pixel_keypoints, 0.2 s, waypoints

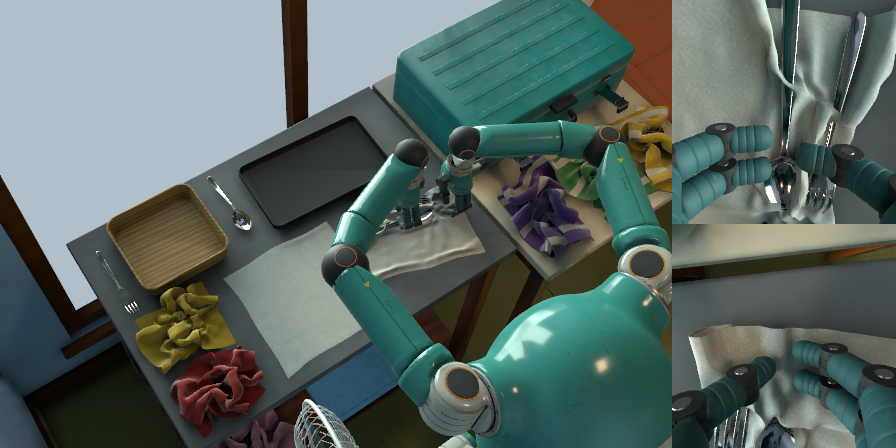R 273 -49 1996, -2 54 84, 52 72 -45, 12, tips 0 -15 145, 12 14 147, -12 14 146. L 153 -21 1946, -2 52 85, -36 -80 48, 14, tips 0 16 130, 12 -15 131, -12 -15 131. Base. Camera 2466, 2 -52 -85

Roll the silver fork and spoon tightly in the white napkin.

R619426503607462504617479502t500497502i500500500m500500500 L569442501562479500566492502t500500500i500500500m500500500 B500500500
